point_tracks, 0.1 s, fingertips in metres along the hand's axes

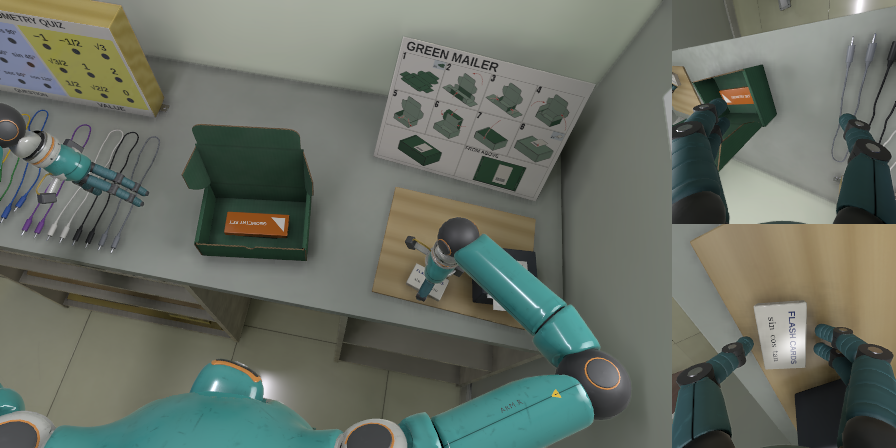R 208 124 1032, -4 43 90, 51 -77 38, 68, tips 0 -43 145, 12 42 146, -12 42 146. L -443 -62 933, 42 41 81, -86 -12 50, 125, tips 0 72 146, 12 -70 147, -12 -70 146. Base. Camera 1855, 3 -42 -91
0: (441.5, 259.4, 0.924)
1: (419.5, 294.9, 1.015)
2: (436.6, 262.7, 1.049)
3 thumb: (0.000, -0.043, 0.145)
4 index: (0.012, 0.042, 0.146)
5 middle: (-0.012, 0.042, 0.146)
10: (61.8, 161.2, 0.836)
11: (93.5, 189.1, 0.969)
12: (138.4, 195.1, 0.897)
13 thumb: (0.000, 0.072, 0.146)
14 index: (0.012, -0.070, 0.147)
15 middle: (-0.012, -0.070, 0.146)
base: (0.000, 0.000, 0.000)

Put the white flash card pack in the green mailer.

0: (441.0, 261.0, 0.931)
1: (419.3, 296.0, 1.022)
2: (436.2, 263.9, 1.056)
3 thumb: (0.000, -0.044, 0.145)
10: (61.6, 161.3, 0.835)
11: (93.3, 189.1, 0.969)
12: (138.3, 195.2, 0.897)
14 index: (0.012, -0.070, 0.146)
15 middle: (-0.012, -0.071, 0.146)
